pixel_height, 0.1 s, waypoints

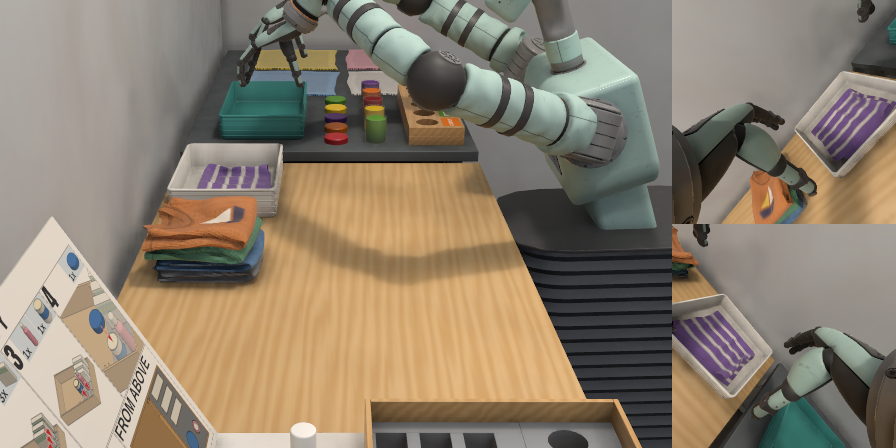R -115 404 1804, -2 100 0, -99 -2 -12, 81, tips 12 -11 103, 18 89 104, 3 89 106. L -114 404 1585, -2 100 0, 99 2 -12, 81, tips 13 11 103, 18 -88 105, 3 -90 105. Base. Camera 662, 0 40 92, 100 0 0

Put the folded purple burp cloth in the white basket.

R276028306500500498500t500501500i500500500m500500500 L269052307500500500500t500499500i500498500m500500500 B500499500
